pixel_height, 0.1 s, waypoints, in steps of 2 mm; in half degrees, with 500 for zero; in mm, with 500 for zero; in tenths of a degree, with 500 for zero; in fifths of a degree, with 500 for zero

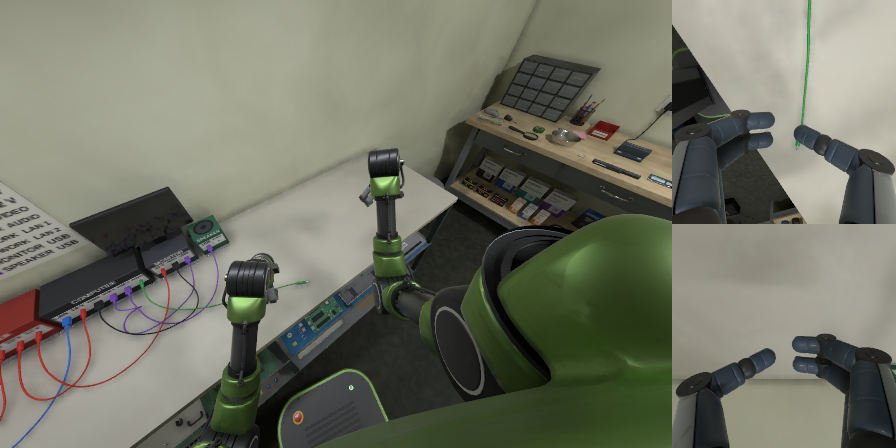R 124 556 582, -22 96 20, -68 0 -73, 16, tips 0 -17 130, 12 16 130, -12 16 130. L -196 656 291, -1 100 4, -19 -4 98, 19, tips 0 18 130, 12 -17 131, -12 -18 131. Base. Head -24 50. Camera 1601, 0 77 64, 100 0 0

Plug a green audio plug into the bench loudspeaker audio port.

R370198522500500500501t500500500i500501500m500500500 L271286473500500500501t500500500i500500500m500500500 B513453500
